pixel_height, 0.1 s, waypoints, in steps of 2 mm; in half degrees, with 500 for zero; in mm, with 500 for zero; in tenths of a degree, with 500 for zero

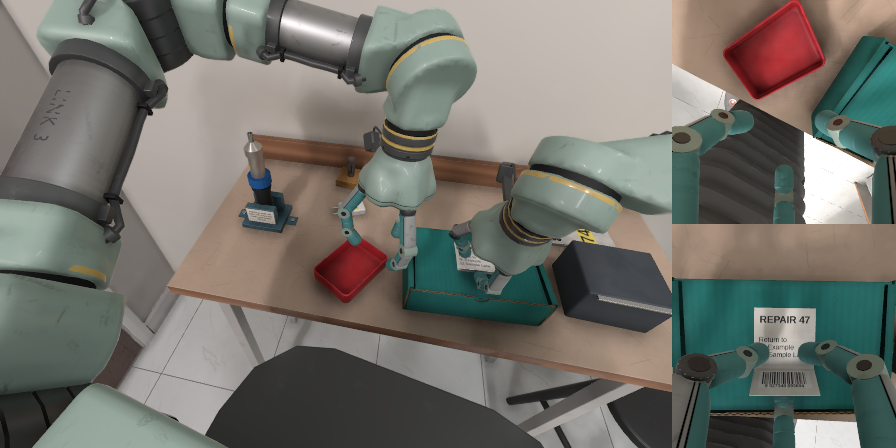R 226 401 302, 7 93 35, 80 15 -58, 31, tips 0 -23 147, 20 11 147, -21 12 147. L 67 354 299, -8 99 -10, 68 13 72, 60, tips 0 38 147, 33 -19 147, -32 -19 146. Base. Camera 1310, 0 73 69, 100 0 0

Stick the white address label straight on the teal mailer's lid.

R478258453477500504498t500500500i500500500m503499500 L381241478501500499501t500500500i500500500m500500500 B500500500
